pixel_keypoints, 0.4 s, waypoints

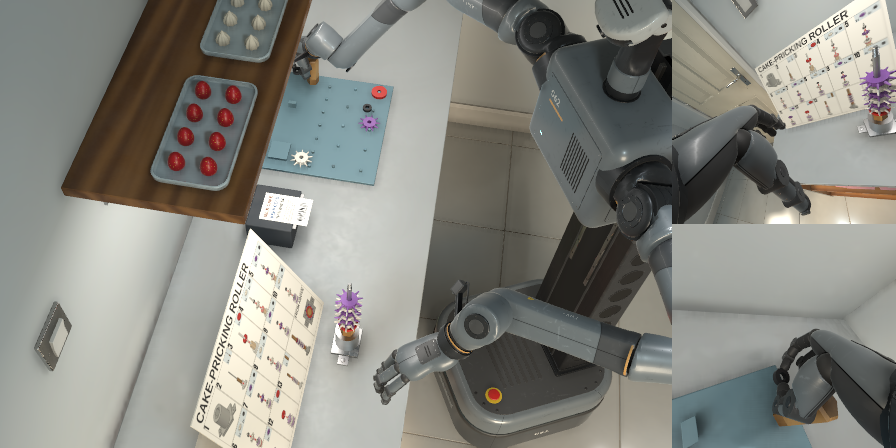R -101 -417 2210, -3 56 83, -47 -74 49, 8, tips 17 28 107, 25 62 109, 6 44 65, -13 41 58. L 137 275 1489, -2 56 83, 96 -22 17, 96, tips 17 13 122, 29 -106 123, 6 -107 125, -18 -107 121. Base. Camera 2437, 1 -56 -83

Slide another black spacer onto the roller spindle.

R464207459466262461462255460t501504499i500495498m500501499r500502498 L579679500
